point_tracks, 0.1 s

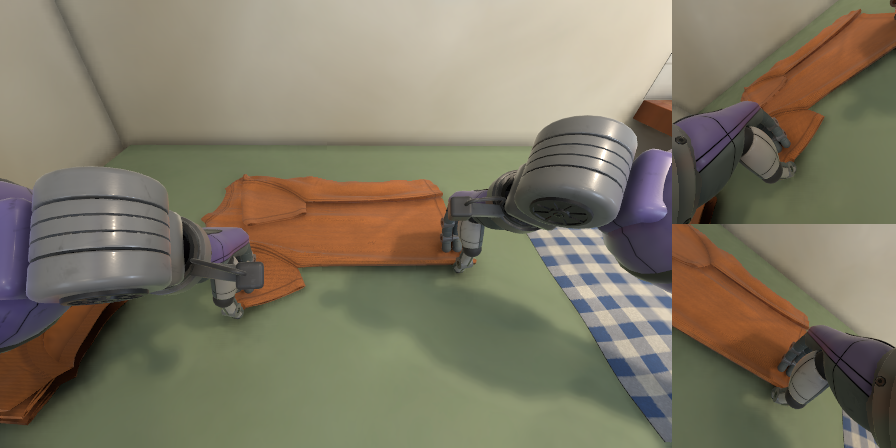R 177 45 448, 0 77 63, 1 -63 77, 26, tips 15 26 124, 21 67 125, 4 68 125, -12 65 122. L -124 94 388, 0 78 63, 0 63 -78, 23, tips 15 -29 124, 21 -66 125, 4 -68 125, -12 -66 121. Base. Head 0 39. Camera 1132, 0 -78 -63
0: (478.0, 183.9, 0.372)
1: (458.8, 264.6, 0.430)
2: (449.6, 242.7, 0.466)
3: (0.015, 0.026, 0.124)
4: (0.021, 0.067, 0.125)
5: (0.004, 0.068, 0.125)
6: (-0.012, 0.065, 0.122)
10: (215.2, 223.8, 0.312)
11: (234.5, 310.4, 0.371)
12: (242.9, 283.0, 0.405)
13: (0.015, -0.029, 0.124)
14: (0.021, -0.066, 0.125)
15: (0.004, -0.068, 0.125)
16: (-0.012, -0.066, 0.121)
base: (0.000, 0.000, 0.000)
head: (-0.002, 0.680)

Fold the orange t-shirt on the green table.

0: (477.1, 185.9, 0.374)
1: (458.0, 265.2, 0.433)
2: (449.6, 245.6, 0.465)
3: (0.015, 0.031, 0.123)
4: (0.021, 0.063, 0.124)
5: (0.004, 0.066, 0.125)
6: (-0.012, 0.063, 0.122)
10: (216.0, 225.7, 0.314)
11: (237.0, 304.4, 0.381)
12: (241.0, 291.7, 0.397)
13: (0.017, -0.052, 0.116)
14: (0.020, -0.053, 0.121)
15: (0.004, -0.061, 0.123)
16: (-0.012, -0.062, 0.121)
